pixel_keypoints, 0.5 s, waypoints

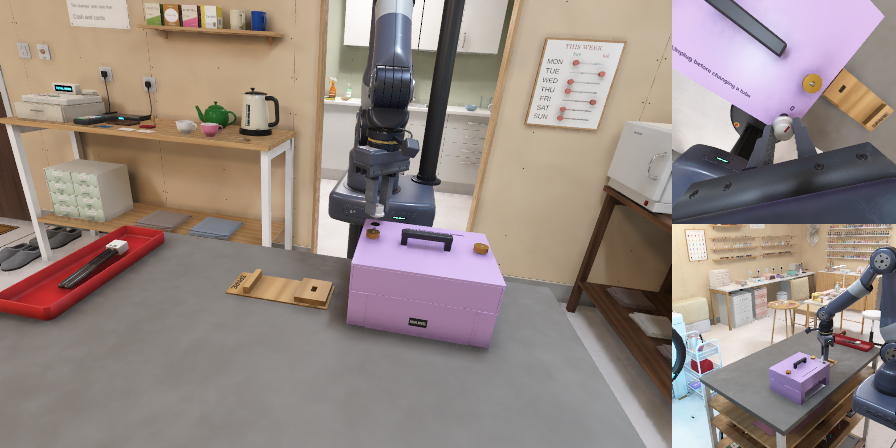R 82 -34 755, -7 92 39, -76 21 -62, 27. Base. Camera 1290, 6 -92 -39

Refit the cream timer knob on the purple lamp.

R547388502545475495535478509
